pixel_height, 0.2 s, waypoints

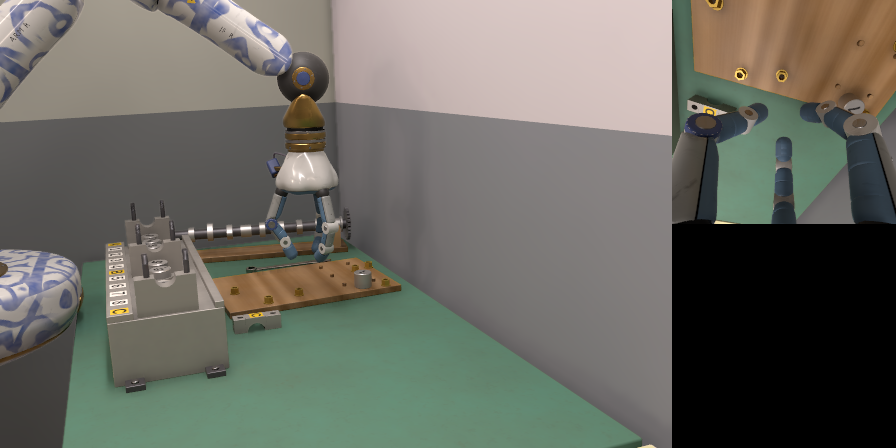R -51 263 1005, -1 100 -1, 99 2 13, 37, tips 0 -26 147, 23 13 146, -23 13 146. Base. Camera 353, -1 22 98, 100 4 0

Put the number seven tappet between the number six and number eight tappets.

R338249080501491499501t500500500i500501500m499500500
